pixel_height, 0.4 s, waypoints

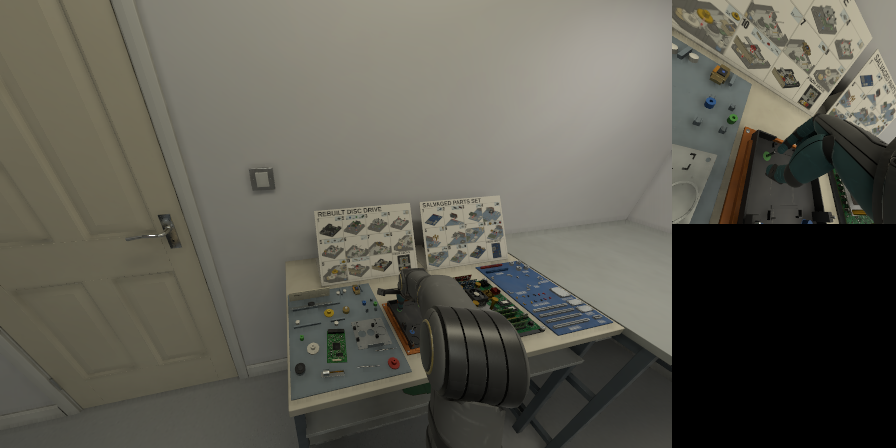R 210 569 535, 0 100 0, 27 0 96, 11, tips 12 23 104, 12 56 105, 6 36 57. Base. Camera 629, 0 46 89, 100 0 0

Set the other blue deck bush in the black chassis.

R366294054500545499501t500500500i500500500m500500504 B500500500
